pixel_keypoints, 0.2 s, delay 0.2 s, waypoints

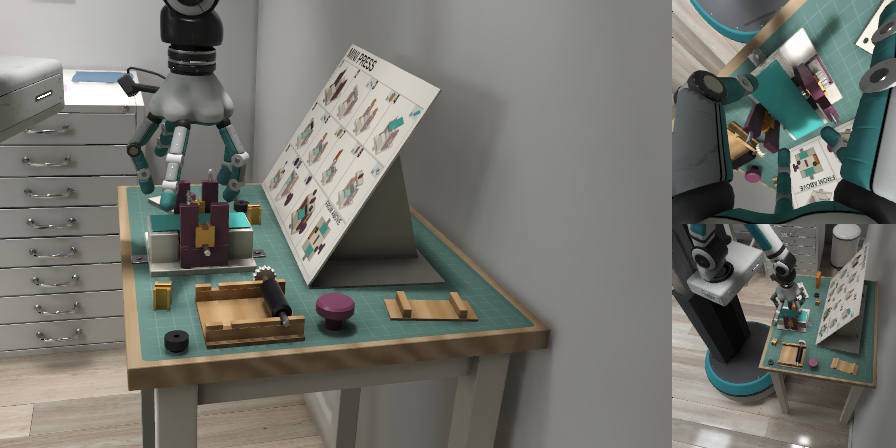R -193 -55 958, -8 93 37, 96 -2 26, 96, tips 0 -56 147, 112 -36 130, 33 45 147, -33 45 147, -112 -36 130. Base. Camera 411, 7 -93 -35

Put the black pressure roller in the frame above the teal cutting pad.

R355271482322407496396408471t500510500i501500499m493490500r507490500l499499499 B500500500
